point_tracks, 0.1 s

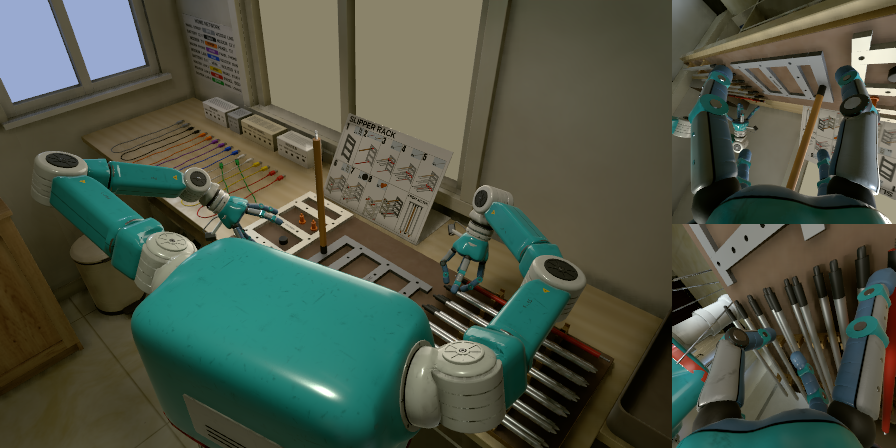R 290 143 1145, -33 91 26, 89 39 -24, 28, tips 0 -21 123, 94 0 110, 0 20 123, -96 0 109. L -185 21 1231, 77 54 34, -58 38 72, 126, tips 0 72 123, 73 0 123, 0 -72 123, -73 0 123. Base. Camera 946, -3 -80 -61
0: (475.2, 237.8, 1.114)
1: (445.6, 278.2, 1.151)
2: (464.2, 286.5, 1.140)
3: (0.000, -0.021, 0.123)
4: (0.094, 0.000, 0.110)
5: (0.000, 0.020, 0.123)
6: (-0.096, 0.000, 0.109)
10: (224.5, 205.4, 1.191)
11: (250.8, 241.0, 1.283)
12: (277.6, 220.4, 1.178)
13: (0.000, 0.072, 0.123)
14: (0.073, 0.000, 0.123)
15: (0.000, -0.072, 0.123)
16: (-0.073, 0.000, 0.123)
base: (0.000, 0.000, 0.000)

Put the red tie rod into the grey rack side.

0: (485.4, 241.7, 1.109)
1: (460.5, 284.5, 1.149)
2: (479.8, 288.5, 1.150)
4: (0.097, 0.000, 0.108)
6: (-0.096, 0.000, 0.108)
10: (224.6, 205.4, 1.191)
11: (250.9, 241.0, 1.283)
12: (277.6, 220.4, 1.178)
13: (0.000, 0.073, 0.123)
15: (0.000, -0.073, 0.123)
